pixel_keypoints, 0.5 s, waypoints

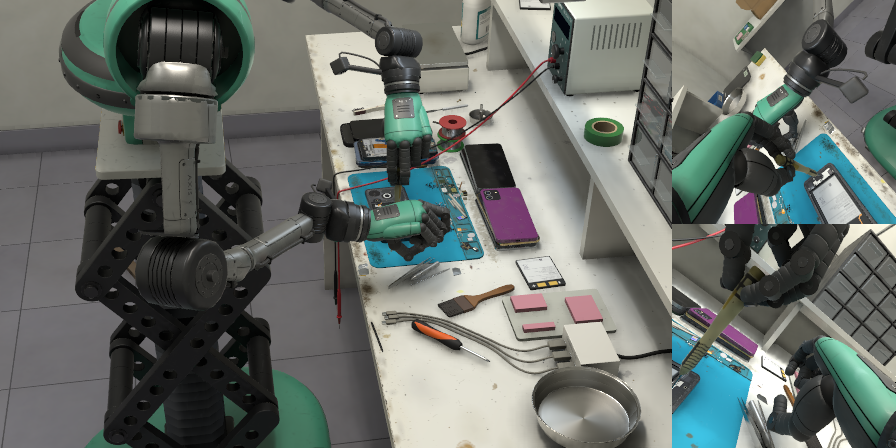R 163 36 1797, 62 59 52, 77 -57 -27, 16, tips 17 25 106, 17 68 107, 6 44 74, -10 41 66, -21 39 60. L 104 -82 1831, 5 83 55, -4 -55 83, 4, tips 14 -38 124, 24 -57 125, 5 -57 124, -10 -43 56, -22 -42 51. Base. Camera 1888, -1 -81 -58

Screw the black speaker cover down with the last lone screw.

R554466500t500499501i500500500m500500500r500500500l500500500 L557332502559423500560431503t501490497i499505498m500506497r500500500l501501500 B500500500
